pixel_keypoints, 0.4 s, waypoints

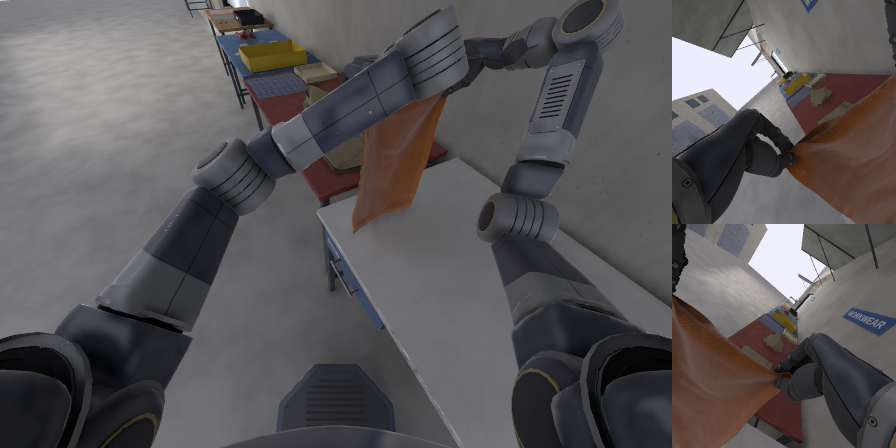R 260 -326 538, -24 27 93, -49 -86 13, 0, tips 15 37 124, 22 51 126, 2 49 125, -12 47 122, -28 49 110. L 61 -250 480, -14 24 96, 29 94 -20, 2, tips 18 -36 125, 22 -54 127, 9 -53 127, -13 -47 122, -27 -49 109. Base. Head 0 52. Camera 1480, 0 -62 -79

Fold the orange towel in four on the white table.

R648203491608290493603280493t506542476i495474487m503490494r500500500l500500500 L543225487526316492524307489t503458476i497528486m496515492r500499500l500500500 B500500500 E499500
